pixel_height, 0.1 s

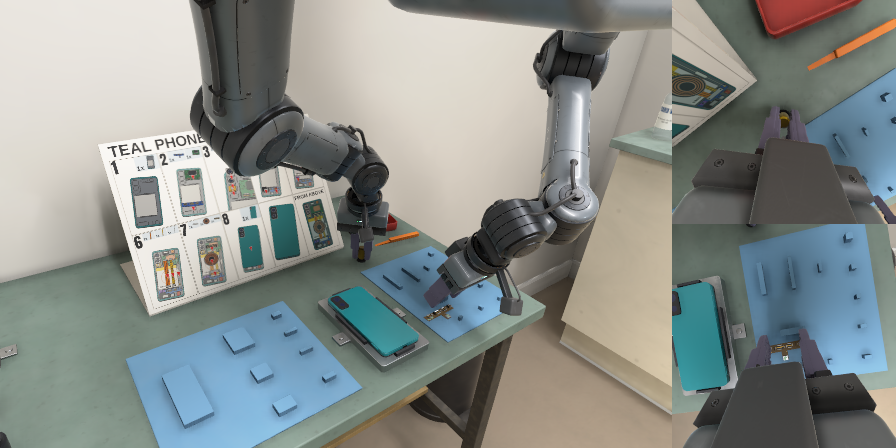R 209 485 659, -28 87 41, 82 -1 57, 42. L 73 498 815, 5 96 26, 98 -1 -17, 14. Base. Camera 521, 2 47 88, 100 -4 0

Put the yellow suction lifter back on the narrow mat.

R442292036 L361251021500500500486
